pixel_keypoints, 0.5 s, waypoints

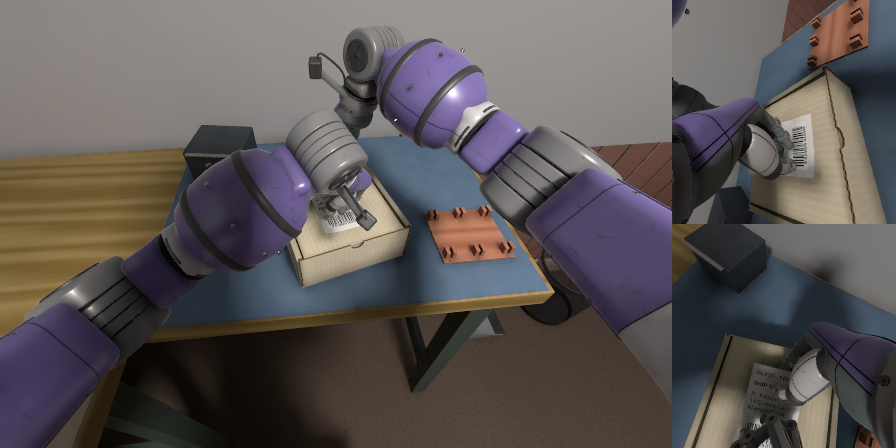R -12 -95 586, -18 95 26, -16 -29 94, 8, tips 15 31 124, 15 64 126, 6 43 72, -10 40 66. L -2 -26 546, -35 49 80, -62 52 -58, 13, tips 15 -32 124, 24 -60 126, 6 -61 125, -10 -40 66. Base. Camera 495, 0 -67 -75

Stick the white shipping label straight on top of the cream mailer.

R503325498491422519490419508t500500500i500498499m500500501r500500500 L526419509491489503504473509t500500500i502495501m500500500r500500500 B500500500
